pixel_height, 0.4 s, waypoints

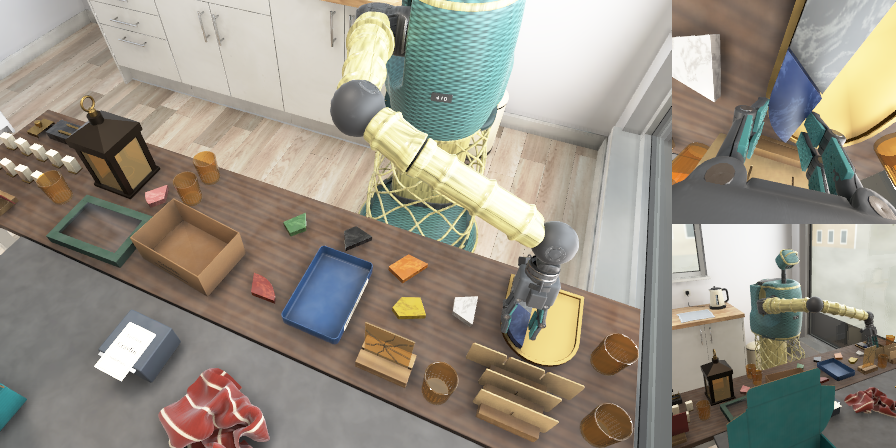R 398 951 455, -9 95 -30, 95 0 -30, 49. Base. Camera 1002, -2 78 62, 100 2 0

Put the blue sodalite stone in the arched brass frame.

R518323046500500500490 B500500500
